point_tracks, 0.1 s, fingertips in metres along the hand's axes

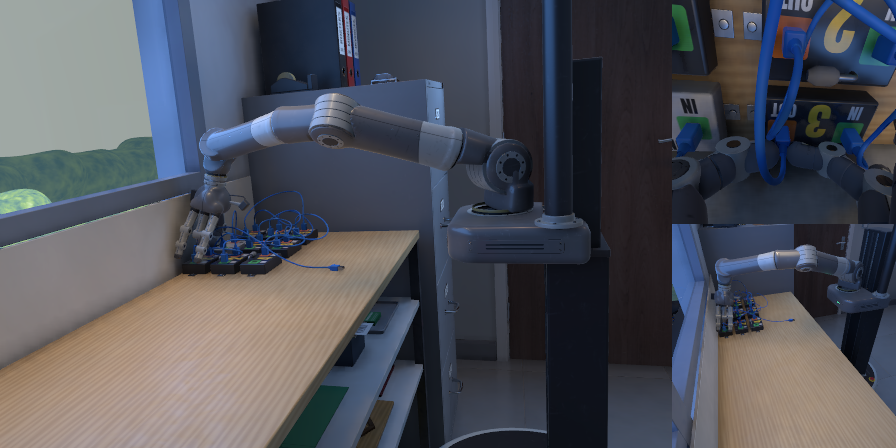R -354 65 1534, -16 97 19, -26 14 -95, 5, tips 0 -16 158, 30 105 172, 0 12 161, -30 97 175. Base. Camera 378, -9 -98 -19
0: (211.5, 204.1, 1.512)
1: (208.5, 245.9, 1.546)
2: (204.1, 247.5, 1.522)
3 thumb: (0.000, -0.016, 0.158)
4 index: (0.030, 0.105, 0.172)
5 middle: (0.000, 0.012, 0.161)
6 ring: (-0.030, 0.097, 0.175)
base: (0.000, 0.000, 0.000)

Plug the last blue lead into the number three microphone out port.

0: (212.4, 212.0, 1.516)
1: (209.4, 253.8, 1.548)
2: (205.9, 255.2, 1.529)
3 thumb: (0.000, 0.008, 0.141)
4 index: (0.030, 0.103, 0.173)
5 middle: (0.000, -0.026, 0.129)
6 ring: (-0.030, 0.096, 0.175)
base: (0.000, 0.000, -0.001)
